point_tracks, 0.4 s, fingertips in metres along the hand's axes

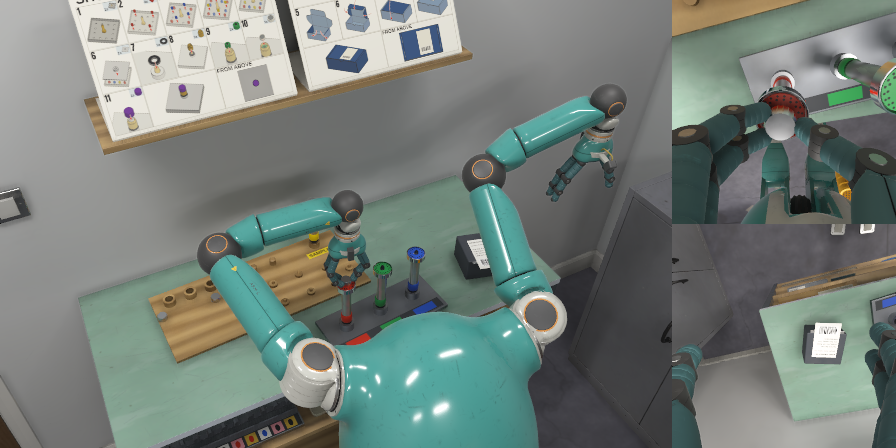R 577 -86 1540, 1 74 67, -96 18 -19, 126, tips 0 -75 146, 12 74 147, -12 74 147. L 27 132 1616, 1 73 68, 97 -16 16, 17, tips 0 16 145, 12 -18 147, -12 -17 147. Base. Camera 1376, -1 -74 -67
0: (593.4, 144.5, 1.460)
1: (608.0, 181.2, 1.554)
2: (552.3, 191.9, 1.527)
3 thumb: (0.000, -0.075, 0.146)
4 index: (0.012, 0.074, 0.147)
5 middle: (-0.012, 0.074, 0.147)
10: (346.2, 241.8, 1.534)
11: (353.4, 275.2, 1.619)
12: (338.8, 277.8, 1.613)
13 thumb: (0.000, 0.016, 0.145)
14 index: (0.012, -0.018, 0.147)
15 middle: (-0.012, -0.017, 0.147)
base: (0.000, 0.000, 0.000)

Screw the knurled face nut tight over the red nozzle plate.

0: (593.3, 144.5, 1.460)
1: (607.9, 181.2, 1.554)
2: (552.3, 191.9, 1.527)
10: (346.6, 242.5, 1.533)
11: (350.1, 278.9, 1.610)
12: (342.8, 275.1, 1.619)
13 thumb: (0.000, 0.004, 0.140)
14 index: (0.012, -0.009, 0.143)
15 middle: (-0.012, -0.007, 0.144)
